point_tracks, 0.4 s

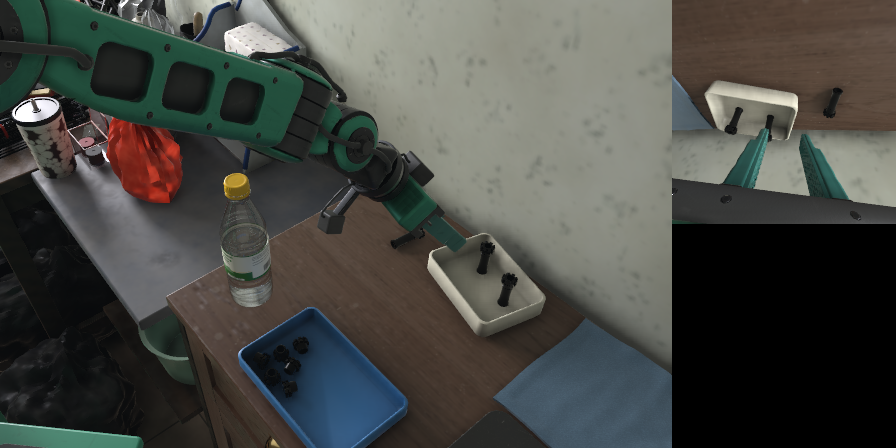R 154 7 892, 56 38 74, -44 -62 65, 46. Camera 720, 0 -72 -70
0: (403.2, 193.3, 0.803)
1: (456.5, 243.1, 0.870)
2: (430.9, 213.9, 0.913)

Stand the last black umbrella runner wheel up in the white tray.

0: (403.0, 159.0, 0.817)
1: (440.0, 227.8, 0.883)
2: (409.1, 195.1, 0.934)
